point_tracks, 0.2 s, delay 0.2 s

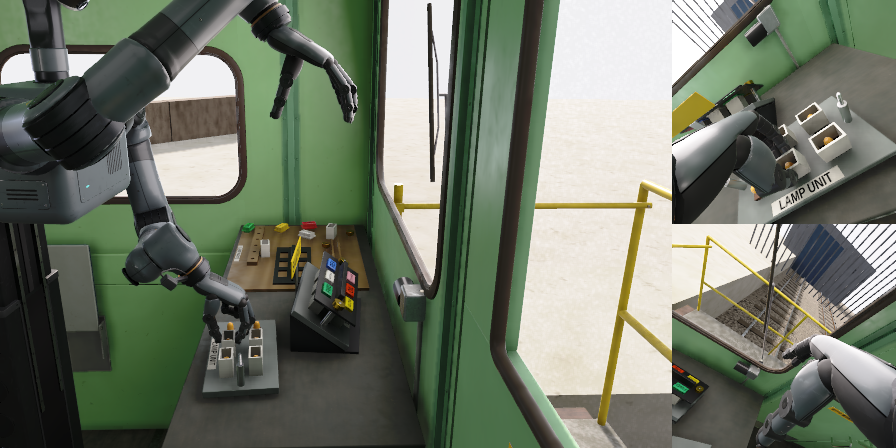R -39 -183 937, -1 95 31, 100 3 -5, 96, tips 17 -13 122, 29 106 123, 6 107 125, -18 107 121. L -217 226 1168, -1 95 30, -99 4 -16, 22, tips 17 -27 124, 25 -64 125, 6 -65 124, -14 -43 57. Base. Camera 639, 1 -95 -31
0: (311.0, 33.1, 0.899)
1: (275.8, 110.2, 0.940)
2: (346.8, 111.4, 0.934)
3: (0.017, -0.013, 0.122)
4: (0.029, 0.106, 0.123)
5: (0.006, 0.107, 0.125)
6: (-0.018, 0.107, 0.121)
10: (225.4, 279.5, 1.132)
11: (217.6, 335.0, 1.164)
12: (238.5, 333.6, 1.171)
13: (0.017, -0.027, 0.124)
14: (0.025, -0.064, 0.125)
15: (0.006, -0.065, 0.124)
16: (-0.014, -0.043, 0.057)
base: (0.000, 0.000, 0.000)

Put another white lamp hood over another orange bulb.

0: (311.0, 33.1, 0.900)
1: (275.8, 110.2, 0.940)
2: (346.9, 111.4, 0.934)
10: (225.4, 279.7, 1.132)
11: (216.3, 335.3, 1.164)
12: (239.9, 333.6, 1.172)
13: (0.017, -0.023, 0.124)
14: (0.025, -0.068, 0.125)
15: (0.006, -0.068, 0.124)
16: (-0.013, -0.043, 0.057)
